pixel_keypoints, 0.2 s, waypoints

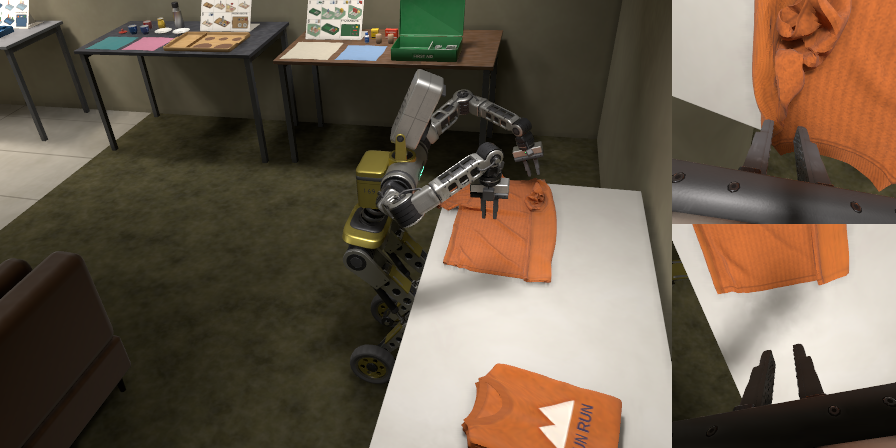R 477 -30 1830, 14 82 56, 94 6 -32, 22. L 810 -212 2414, 38 81 45, -87 15 46, 24. Base. Camera 2133, -9 -82 -57

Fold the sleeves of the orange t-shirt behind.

R651435501644484500658485500 L692370475688410479699409481 B500500500
